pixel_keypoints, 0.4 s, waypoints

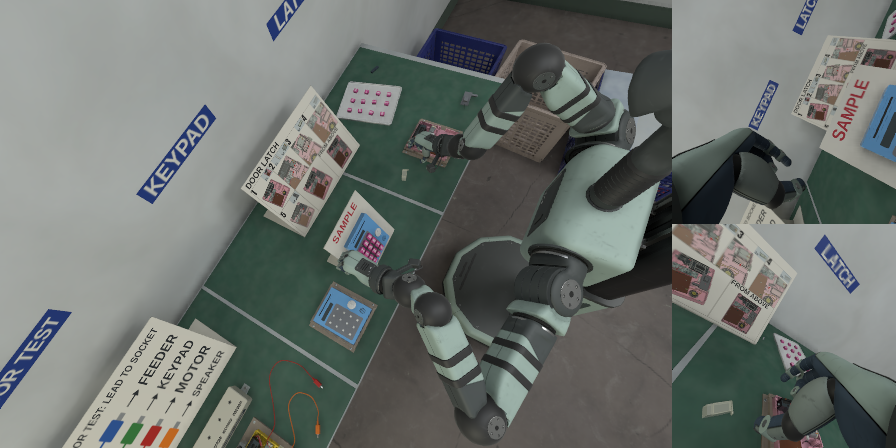R 268 -236 1108, -9 29 95, -56 -81 20, 34, tips 13 7 104, 13 71 106, 5 36 62, -9 34 55. L 30 106 839, -34 24 91, 73 68 9, 11, tips 13 -23 104, 12 -56 105, 5 -36 62, -8 -34 55. Base. Camera 1093, -19 -36 -91

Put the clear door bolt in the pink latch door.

R591364500582400501575385499t501500500i500500499m500500500r500500500 L531550499514565499507556500t500500500i501500500m500500500r500500500 B515553500
